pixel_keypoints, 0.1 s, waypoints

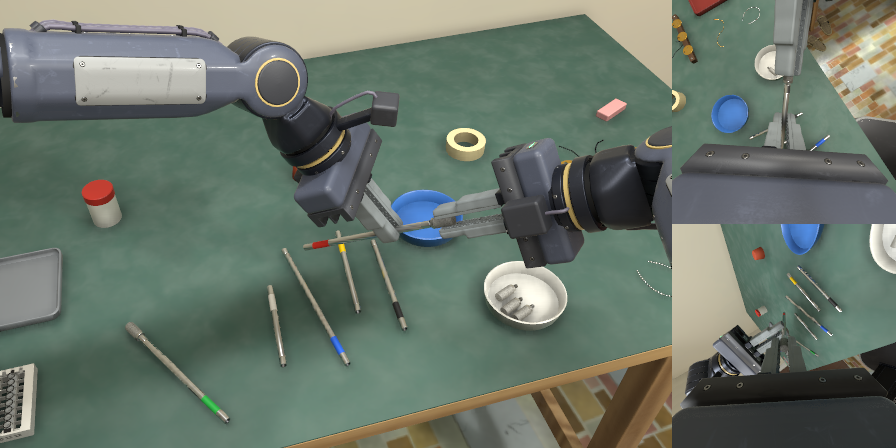R 119 -4 690, -77 16 62, 36 91 21, 11. L 57 3 731, 56 62 55, -29 77 -56, 7. Camera 655, -2 -71 -70

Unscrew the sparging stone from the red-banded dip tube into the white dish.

R727461500609466499620518501 L488394502547513504552492499
